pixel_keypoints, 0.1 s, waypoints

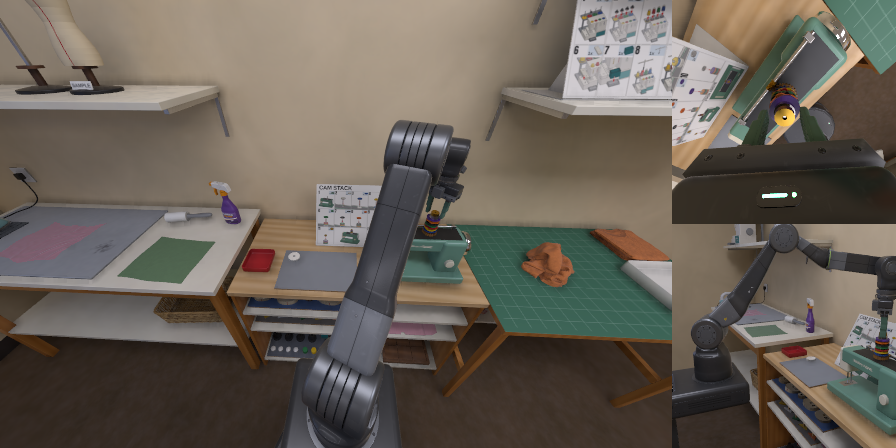R 363 -45 818, 0 79 61, 67 46 -59, 44. Base. Camera 776, 0 -79 -62

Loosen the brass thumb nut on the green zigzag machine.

R607436499595478485601482514 B500500500
